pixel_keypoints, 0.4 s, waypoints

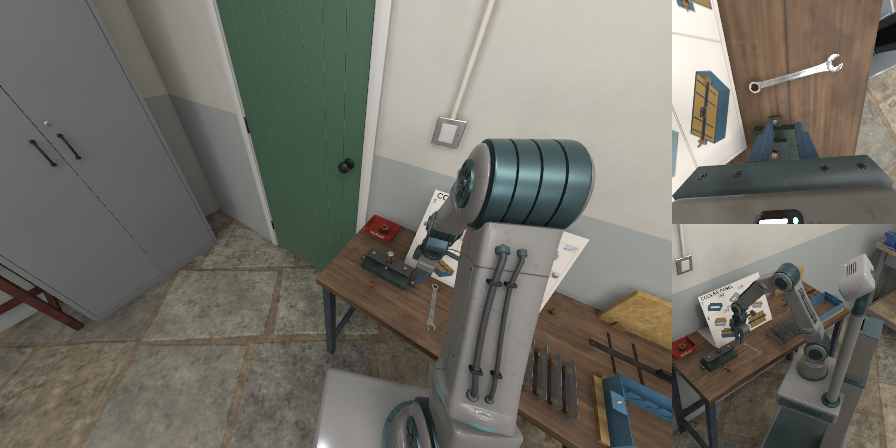R 280 171 734, 0 74 68, -56 56 -61, 30. Base. Camera 711, 0 -74 -67

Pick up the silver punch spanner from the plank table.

R608560465591585473600605464 B500500501
